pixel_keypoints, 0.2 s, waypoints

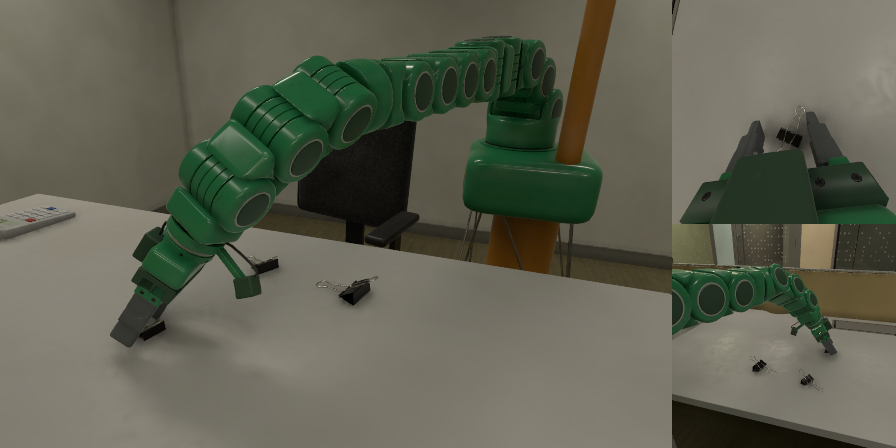R -246 120 538, -59 77 27, 7 -28 96, 57. Camera 1084, 1 -93 -37

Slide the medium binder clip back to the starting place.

R349499478
